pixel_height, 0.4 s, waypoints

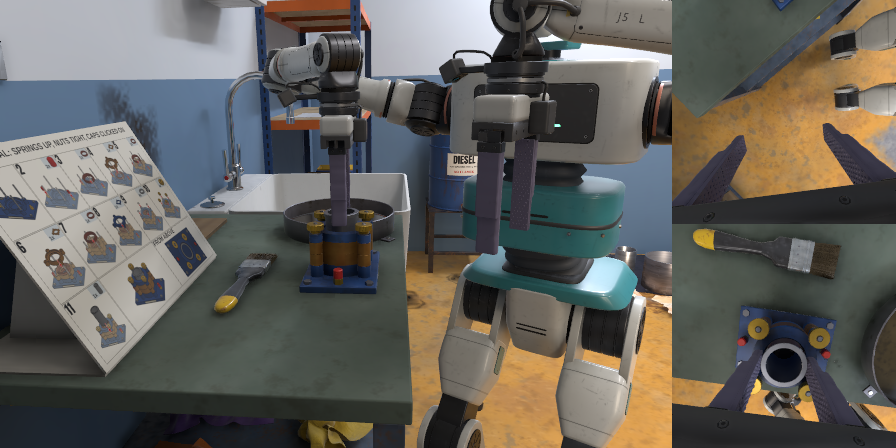R 4 221 855, 0 100 0, 10 0 99, 59. L 206 188 619, 0 100 0, 60 0 80, 106. Base. Camera 331, -1 27 96, 100 2 0

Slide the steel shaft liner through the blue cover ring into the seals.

R340218100500500500490 L504230144 B500500500
